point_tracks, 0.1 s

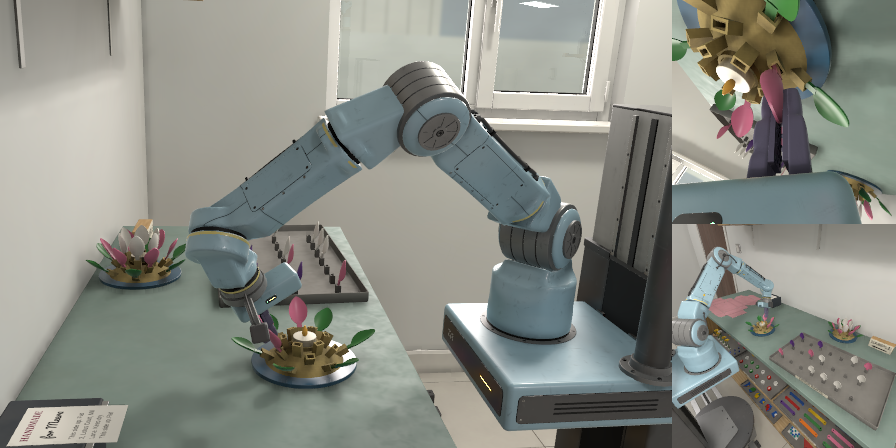R -107 168 1016, 28 77 58, -82 50 -27, 2. Base. Camera 508, 4 -96 -27
0: (237.1, 275.5, 0.947)
1: (271.6, 327.6, 1.019)
2: (259.2, 335.5, 1.013)
base: (0.000, 0.000, 0.000)

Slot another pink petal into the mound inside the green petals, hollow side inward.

0: (237.3, 275.9, 0.948)
1: (275.4, 325.7, 1.022)
2: (255.9, 338.2, 1.013)
